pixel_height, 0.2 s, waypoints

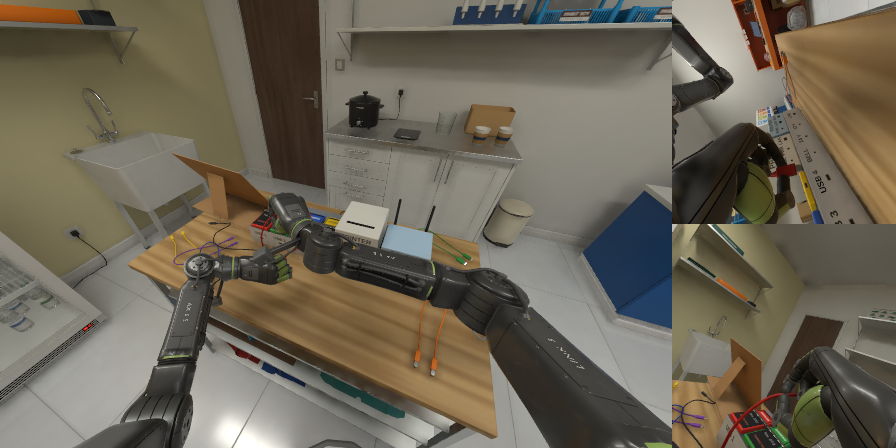R -160 345 454, -51 65 56, -24 -74 63, 0, tips 19 39 105, 20 50 106, 7 45 63, -10 43 56, -22 42 51. L -146 519 446, 53 38 76, -83 7 55, 0, tips 16 -35 105, 19 -56 107, 7 -45 63, -10 -43 56, -22 -42 51. Base. Head 4 39. Camera 628, 0 63 78, 100 0 0

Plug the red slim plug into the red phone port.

R283232207497498493500t501519488i504482487m500500501r500500500l501500500 L286263109499501500501t504480487i504519487m500500500r500500500l500500500 B500500500
